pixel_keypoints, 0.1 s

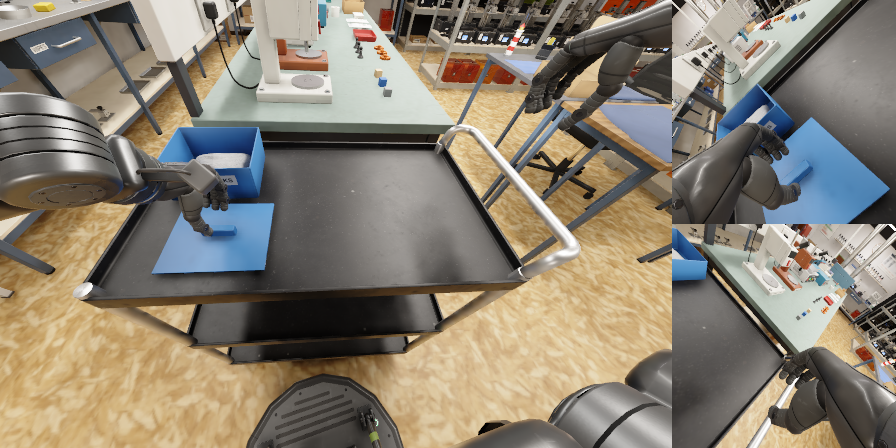R 337 -175 351, -6 63 78, -35 -74 57, 40, tips 15 19 124, 21 75 125, 4 74 126, -13 75 122, -28 77 109. L -219 -14 402, -5 62 78, -8 78 -63, 43, tips 15 -17 125, 21 -75 125, 4 -75 126, -12 -76 122, -28 -77 109. Base. Head -16 40. Camera 1229, 5 -63 -78

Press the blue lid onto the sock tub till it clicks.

R796175500730345504697321496t500500500i500500500m500500500r500500500l500500500 L353423551376517548388483531t500495500i500505500m500505500r500505500l500505500
